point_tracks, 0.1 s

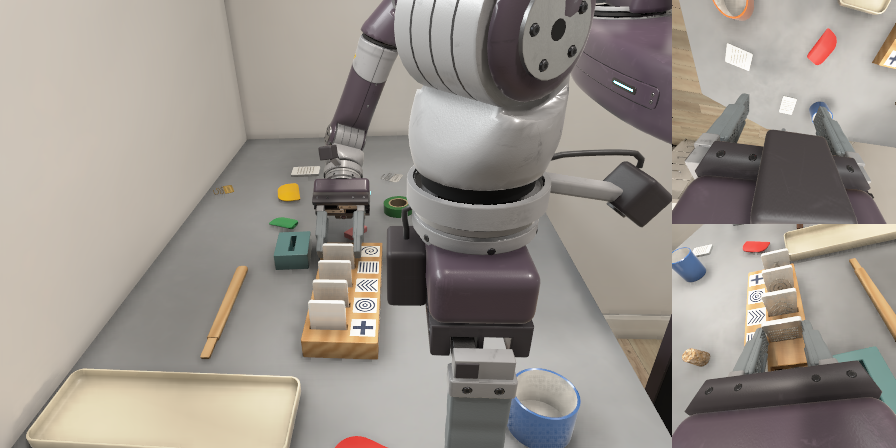R 5 40 790, -5 89 -45, -99 0 12, 49. L 81 106 318, 7 87 50, 10 -50 86, 94. Base. Camera 484, -6 -87 -49
0: (341.7, 185.0, 0.844)
1: (359.1, 247.6, 0.786)
2: (317.5, 247.4, 0.794)
10: (471.3, 227.4, 0.258)
11: (448.9, 325.1, 0.367)
12: (470.3, 464.3, 0.269)
base: (0.000, 0.000, 0.000)

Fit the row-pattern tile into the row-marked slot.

0: (341.5, 184.9, 0.844)
1: (362.9, 247.5, 0.785)
2: (313.4, 247.2, 0.795)
10: (471.2, 227.4, 0.258)
11: (448.7, 325.1, 0.367)
12: (470.0, 464.3, 0.269)
